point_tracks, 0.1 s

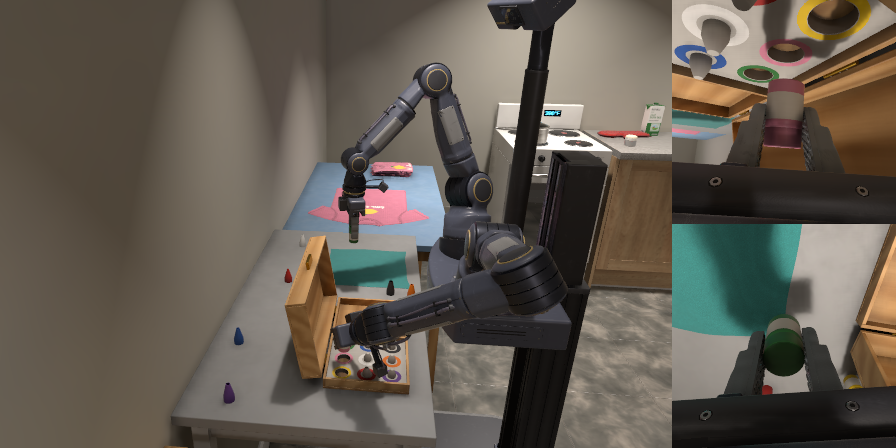R 53 26 1514, 0 92 38, 16 38 -91, 28. L 20 272 1185, -31 33 89, -92 13 -37, 28. Base. Camera 783, 0 -92 -38
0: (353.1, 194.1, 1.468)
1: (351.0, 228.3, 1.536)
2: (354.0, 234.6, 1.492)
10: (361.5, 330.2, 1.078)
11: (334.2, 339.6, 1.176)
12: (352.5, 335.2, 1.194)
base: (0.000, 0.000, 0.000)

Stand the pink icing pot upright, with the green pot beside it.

0: (353.2, 194.1, 1.468)
1: (351.2, 228.7, 1.533)
2: (353.8, 234.2, 1.495)
10: (362.8, 337.3, 1.080)
11: (335.2, 342.4, 1.180)
12: (351.4, 338.2, 1.196)
